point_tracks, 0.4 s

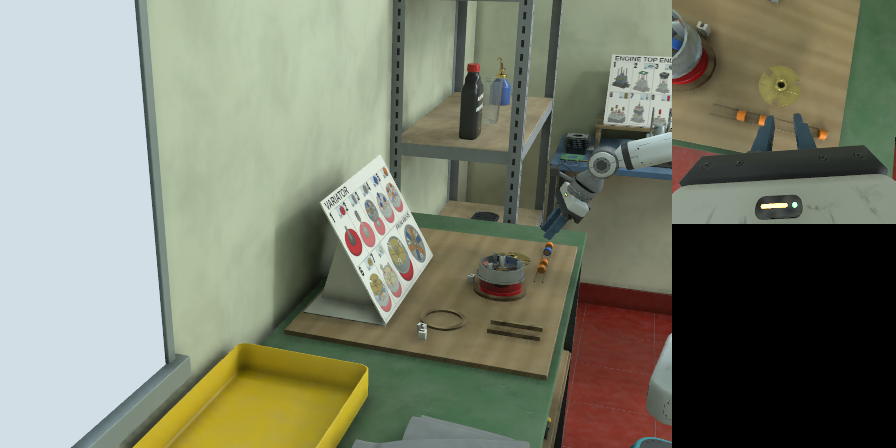R 540 17 2016, -48 74 46, 5 -50 86, 27. Base. Camera 799, 0 -94 -34
0: (576.5, 194.0, 1.960)
1: (548.7, 234.6, 1.995)
2: (545.4, 225.1, 2.036)
base: (0.000, 0.000, 0.000)

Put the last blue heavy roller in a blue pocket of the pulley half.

0: (587.2, 200.3, 1.998)
1: (552.9, 235.1, 2.034)
2: (553.9, 228.2, 2.075)
